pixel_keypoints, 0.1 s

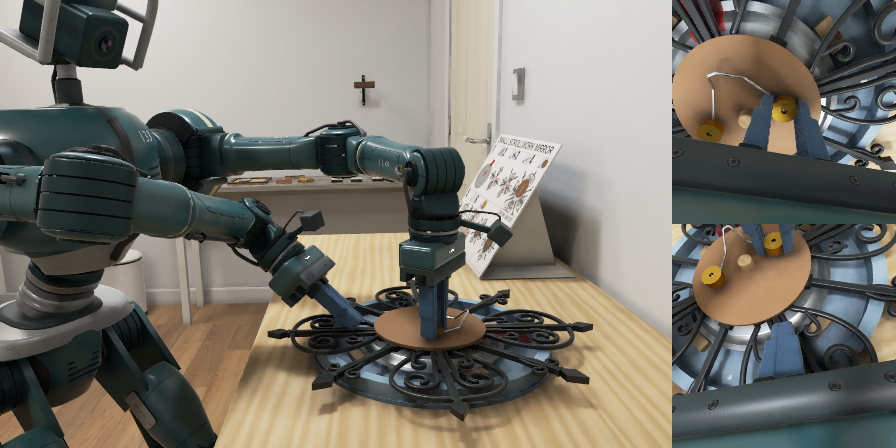R 24 137 811, 74 66 -11, -32 21 -92, 0. L 133 137 767, 3 98 20, -55 19 -81, 23. Base. Camera 1148, -3 -98 -20

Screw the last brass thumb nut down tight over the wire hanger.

R456561500517641501513649501 L597520499591651515602646482 B500500500
